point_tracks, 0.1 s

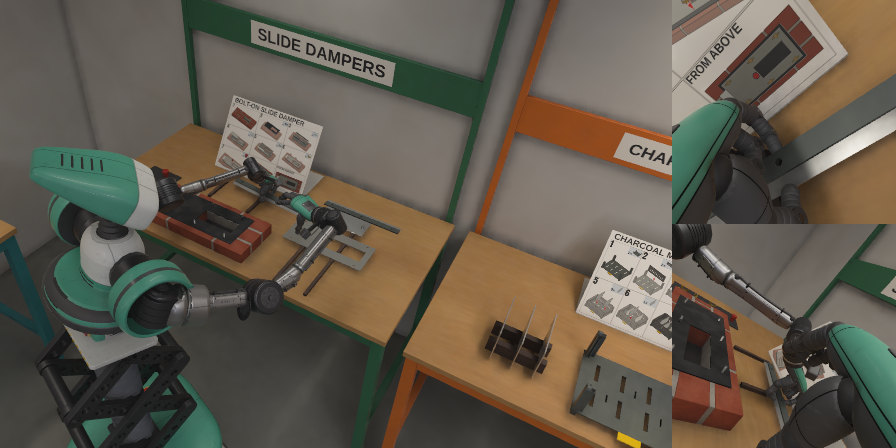R -157 -25 1844, -48 32 82, -53 -85 3, 96, tips 15 -12 123, 21 106 124, 4 106 125, -13 107 122, -28 104 102. L -268 -101 2202, -16 75 64, -47 51 -72, 18, tips 17 -23 108, 17 -68 108, 7 -45 63, -10 -42 57, -22 -42 51. Base. Camera 1397, 8 -75 -66
0: (303.1, 202.7, 1.746)
1: (296.8, 230.3, 1.843)
2: (278.4, 200.5, 1.846)
3: (0.015, -0.012, 0.123)
4: (0.021, 0.106, 0.124)
5: (0.004, 0.106, 0.125)
6: (-0.013, 0.107, 0.122)
7: (-0.028, 0.104, 0.102)
10: (269.8, 172.7, 2.126)
11: (264.4, 199.7, 2.189)
12: (269.8, 195.1, 2.216)
13: (0.017, -0.023, 0.108)
14: (0.017, -0.068, 0.108)
15: (0.007, -0.045, 0.063)
16: (-0.010, -0.042, 0.057)
17: (-0.022, -0.042, 0.051)
base: (0.000, 0.000, 0.000)

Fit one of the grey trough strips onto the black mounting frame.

0: (303.0, 202.8, 1.745)
1: (296.7, 230.4, 1.842)
2: (278.3, 200.6, 1.845)
10: (269.8, 171.2, 2.121)
11: (265.6, 197.3, 2.190)
12: (268.8, 194.6, 2.206)
13: (0.017, -0.030, 0.104)
14: (0.019, -0.060, 0.105)
15: (0.007, -0.045, 0.062)
16: (-0.010, -0.042, 0.056)
17: (-0.021, -0.041, 0.052)
